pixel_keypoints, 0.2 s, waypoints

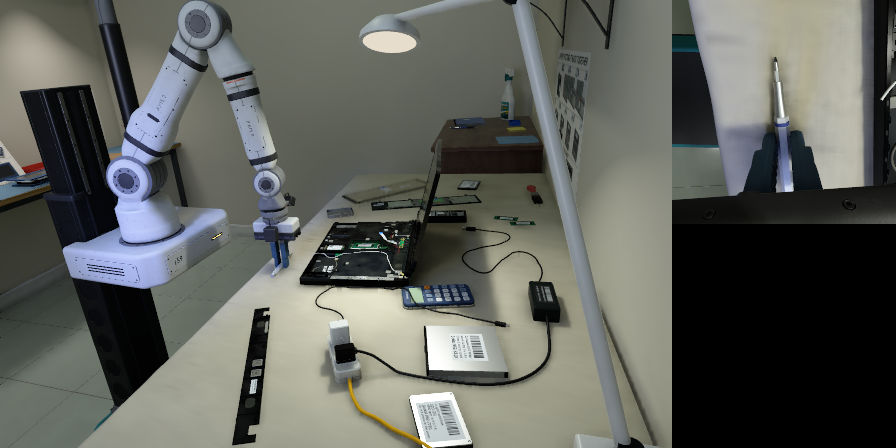R -143 102 1172, 10 93 35, 95 1 -30, 11. Base. Camera 505, -9 -93 -35

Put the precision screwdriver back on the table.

R439493501441556500450556502 B500500500
